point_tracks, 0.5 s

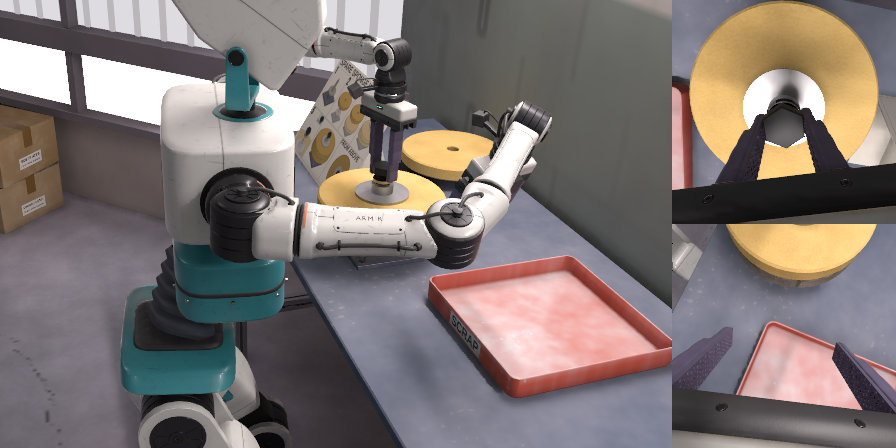R 256 -9 1570, -28 63 73, 83 -23 51, 128. L 103 -114 1767, -4 88 47, -61 -39 69, 45. Base. Camera 913, 4 -88 -47
0: (493.8, 176.7, 1.483)
1: (438.5, 227.2, 1.532)
2: (495.5, 209.9, 1.608)
10: (386.6, 118.4, 1.711)
11: (373.0, 165.5, 1.789)
12: (392.4, 175.8, 1.745)
base: (0.000, 0.000, 0.000)

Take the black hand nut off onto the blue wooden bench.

0: (493.5, 176.6, 1.482)
1: (438.2, 227.1, 1.532)
2: (495.3, 209.7, 1.608)
10: (386.3, 116.3, 1.711)
11: (370.5, 169.5, 1.760)
12: (394.2, 167.8, 1.773)
